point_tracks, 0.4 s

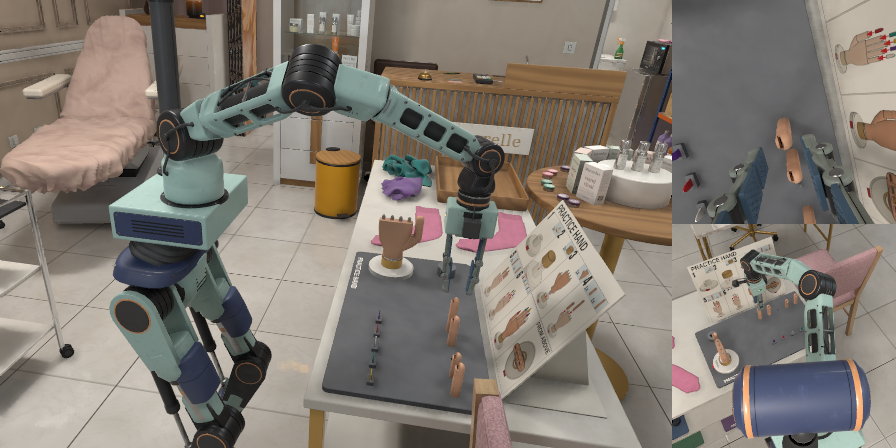R 261 125 1077, -5 91 42, 99 11 -12, 36. Base. Camera 693, 5 -90 -42
0: (466.6, 230.8, 1.027)
1: (444.1, 279.8, 1.080)
2: (471.0, 283.2, 1.073)
base: (0.000, 0.000, 0.000)

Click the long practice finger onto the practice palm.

0: (463.9, 243.7, 1.041)
1: (441.9, 291.5, 1.095)
2: (468.4, 294.9, 1.088)
